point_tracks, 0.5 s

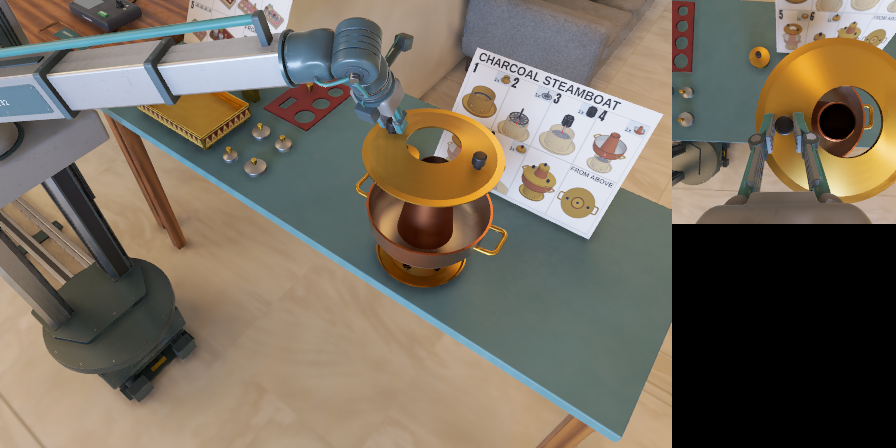R 103 -188 920, 32 25 91, 83 40 -40, 23. Base. Camera 936, -3 -63 -78
0: (374.9, 88.4, 0.811)
1: (381.1, 116.8, 0.929)
2: (401.4, 124.3, 0.912)
base: (0.000, 0.000, 0.000)

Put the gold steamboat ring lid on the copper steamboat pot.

0: (377.5, 128.0, 0.863)
1: (388.8, 152.5, 0.976)
2: (397.8, 156.0, 0.968)
